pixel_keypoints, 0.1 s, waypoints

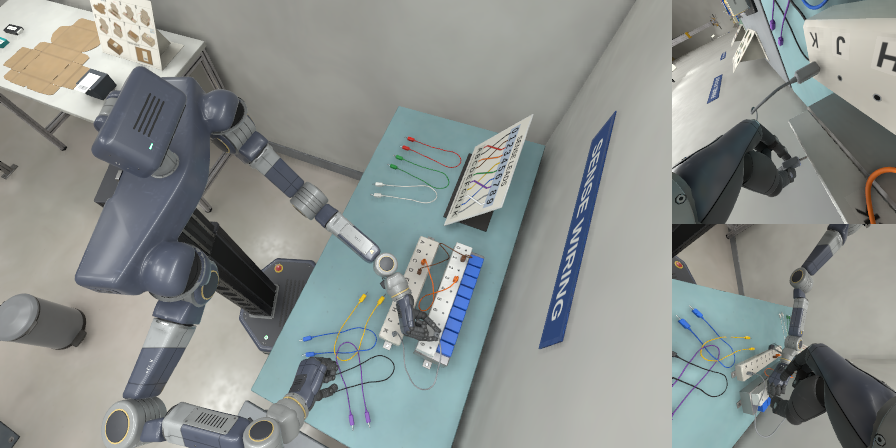R -9 356 852, 66 29 69, -6 -90 44, 14, tips 15 26 124, 15 68 125, 6 43 74, -10 40 66, -22 39 59. L 277 310 1029, 90 44 -4, 43 -85 30, 2, tips 16 -34 124, 18 -55 125, 7 -45 62, -10 -43 56, -22 -42 51. Base. Camera 1222, -12 -43 -89

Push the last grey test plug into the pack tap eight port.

R457726500496742498495713502t500500500i500500500m500500499r500500500l500500500 L559634500597659500596666502t503480492i502521491m500500500r500501500l501500500 B500500500
